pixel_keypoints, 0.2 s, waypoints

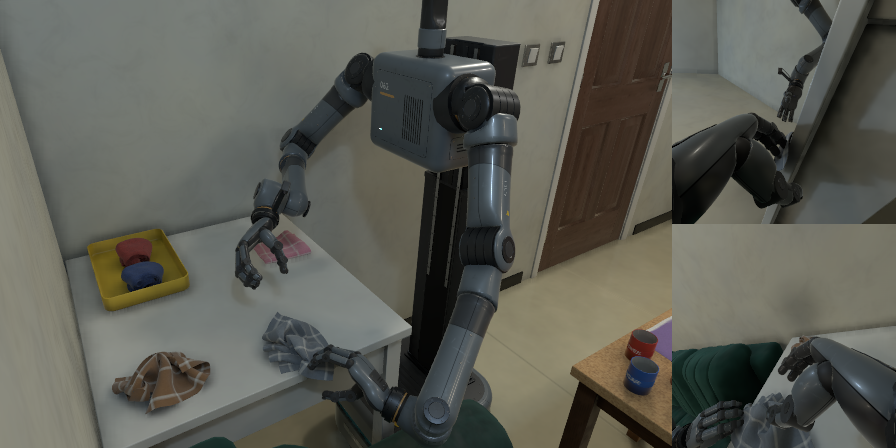R -142 103 1032, 49 79 -36, -81 26 -53, 47, tips 17 15 124, 26 78 125, 6 79 125, -15 78 121. L -23 305 964, -89 24 39, 25 97 -3, 52, tips 17 -12 124, 27 -81 125, 6 -81 125, -16 -81 121. Base. Camera 1477, 0 -89 -46

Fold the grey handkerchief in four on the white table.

R409504500445564498420578501t500500500i500501500m500499500r500500500 L543716500492752500483704501t500500500i500505500m500500500r500500500 B500500500
